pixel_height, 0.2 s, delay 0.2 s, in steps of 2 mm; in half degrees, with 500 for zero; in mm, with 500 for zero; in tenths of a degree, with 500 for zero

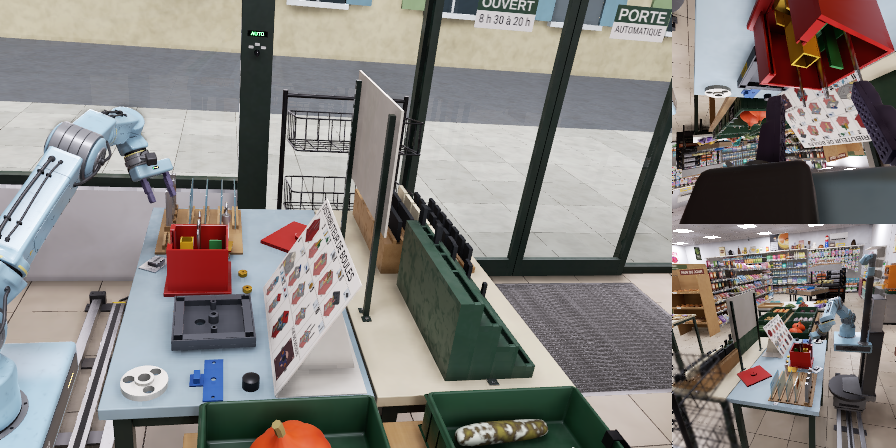R -415 610 1395, 43 85 -31, 62 -3 78, 52. Base. Camera 1625, 4 42 91, 100 -9 0

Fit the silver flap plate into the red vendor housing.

R147216478491464492500 B500500500
